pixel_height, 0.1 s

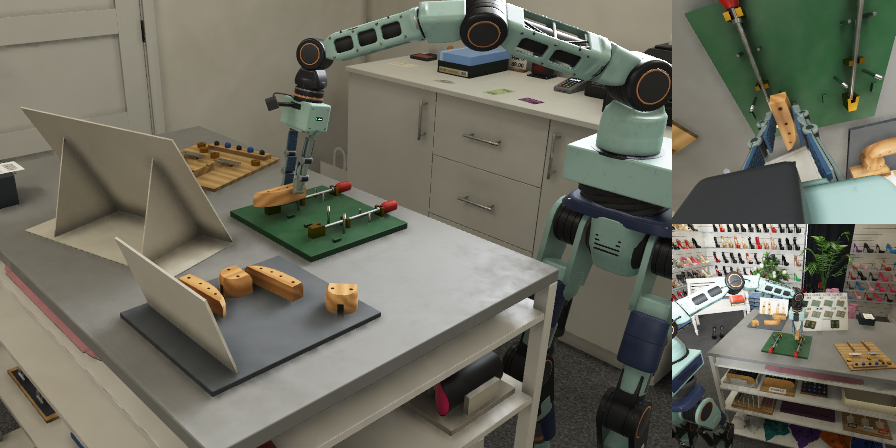R -90 549 1486, -18 98 -12, 64 2 -77, 30. Base. Camera 638, 0 40 92, 100 -1 0

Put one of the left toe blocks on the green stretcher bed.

R293182086501500501491 B500500500
